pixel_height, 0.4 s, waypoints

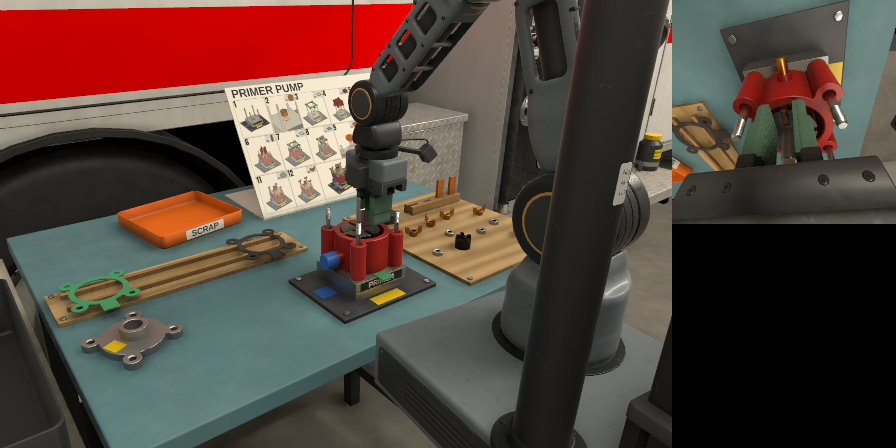R 66 352 867, 0 100 0, 60 0 -80, 19. Base. Camera 466, 0 39 92, 100 -1 0

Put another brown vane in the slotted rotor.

R378181165500500500500 B500500500
